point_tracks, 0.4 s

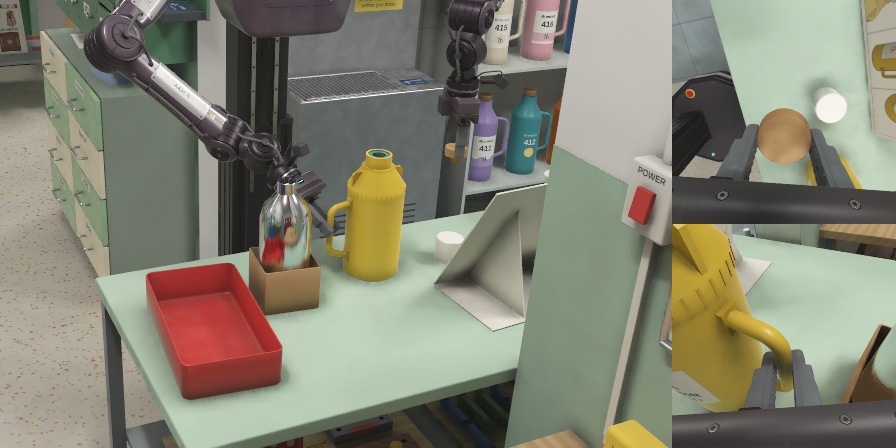R -11 8 1869, 67 73 -17, -56 34 -76, 13. L 255 -163 2013, -6 90 43, 19 44 -88, 46. Base. Camera 924, 5 -90 -43
0: (289.5, 183.4, 1.889)
1: (334.1, 224.1, 1.881)
2: (324.6, 229.8, 1.856)
10: (460.8, 92.8, 1.961)
11: (459.0, 152.4, 1.984)
12: (449.9, 141.2, 2.042)
base: (0.000, 0.000, 0.000)

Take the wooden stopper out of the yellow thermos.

0: (289.7, 183.4, 1.889)
1: (332.4, 225.2, 1.876)
2: (326.8, 228.6, 1.861)
10: (456.9, 136.6, 2.006)
11: (454.5, 193.3, 2.034)
12: (447.3, 183.5, 2.081)
